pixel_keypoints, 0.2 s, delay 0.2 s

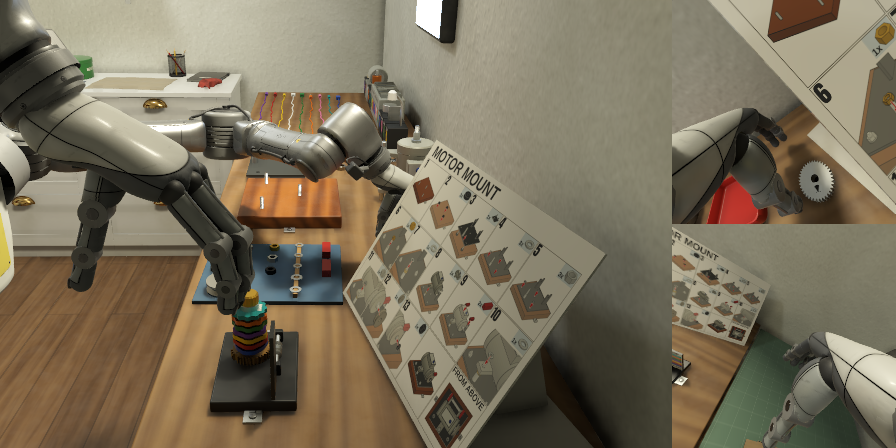R -137 41 482, -2 92 40, 99 7 -11, 104, tips 9 -10 133, 25 112 135, 7 113 135, -11 113 131. L 133 33 1122, 2 92 40, -100 3 -2, 83, tips 11 -1 134, 25 -101 135, 6 -100 135, -11 -44 71. Base. Camera 536, 2 -92 -40

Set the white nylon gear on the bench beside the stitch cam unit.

R309354499 L567441482539540476591532490t500500500i500501500m500500500r500500500 B500500500
